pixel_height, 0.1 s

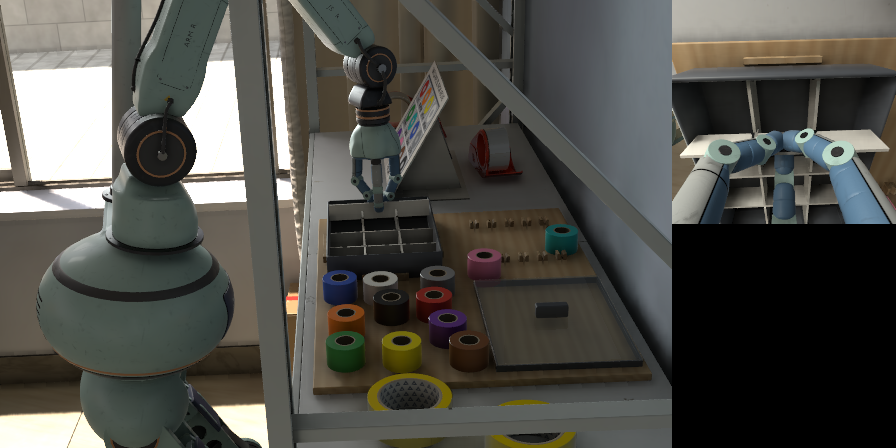R 44 663 1664, 2 100 -7, 86 -5 -52, 0, tips 0 -7 146, 6 2 146, -8 5 147. Base. Camera 736, -2 39 92, 100 5 0

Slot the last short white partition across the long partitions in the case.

R378208061500500500509t500514491i480489486m521488486 B500500500
